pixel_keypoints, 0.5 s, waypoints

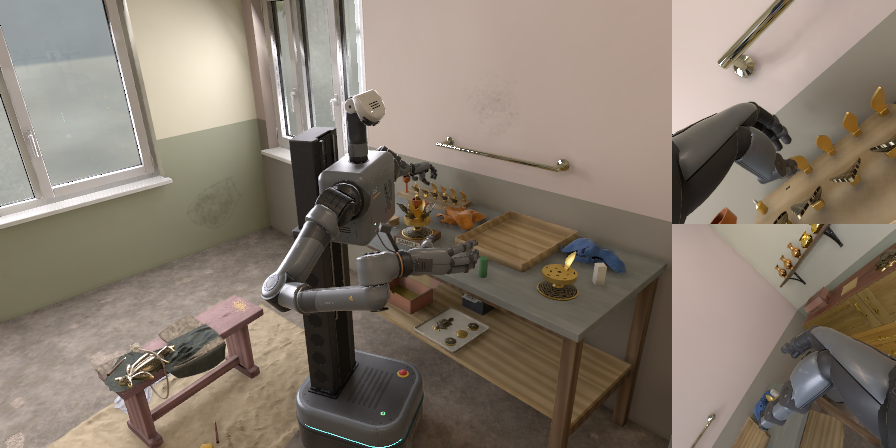R 285 48 1238, 60 -31 74, 80 21 -56, 96, tips 17 -10 123, 28 100 125, 6 105 125, -18 104 121. L 456 -215 2439, 50 58 65, -65 74 -17, 24, tips 17 -26 124, 25 -67 124, 6 -67 124, -13 -40 67. Base. Camera 933, -7 -91 -41

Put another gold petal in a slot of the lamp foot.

R592554500t500499499i500504498r500500500 L586416512594442513597437512t500494499i500504500m500504500r500500499
